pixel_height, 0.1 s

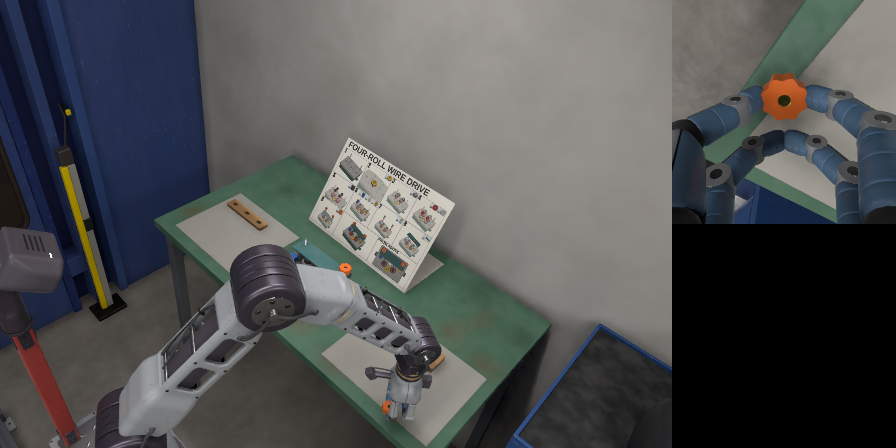R 240 1115 662, 0 100 0, 8 0 100, 25, tips 19 -20 146, 18 21 147, -18 5 141, -18 -5 141. Base. Camera 1156, 6 65 76, 100 -9 0

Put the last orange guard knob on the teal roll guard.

R385384057500478500485t499529485i500457476m500475484r500525484 B500500500
